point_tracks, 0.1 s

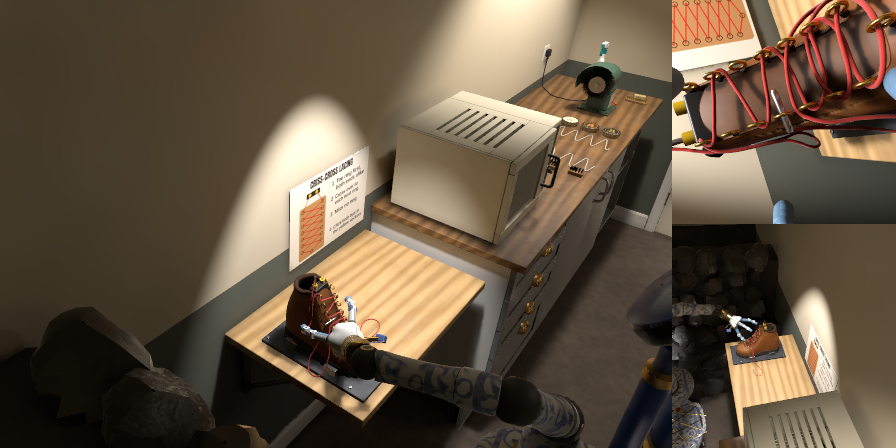R -6 268 1558, -30 -16 94, -50 86 -1, 140, tips 0 -78 147, 68 39 147, -68 39 146. Base. Camera 2038, 5 -84 -54
0: (347.2, 341.1, 1.445)
1: (347.9, 298.8, 1.559)
2: (317.2, 351.8, 1.557)
3: (0.000, -0.078, 0.147)
4: (0.068, 0.039, 0.147)
5: (-0.068, 0.039, 0.146)
base: (0.000, 0.000, 0.000)

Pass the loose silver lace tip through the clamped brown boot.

0: (345.6, 344.5, 1.443)
1: (345.1, 298.3, 1.548)
2: (320.8, 353.0, 1.563)
3: (0.000, -0.078, 0.146)
4: (0.068, 0.039, 0.146)
base: (0.000, 0.000, -0.001)
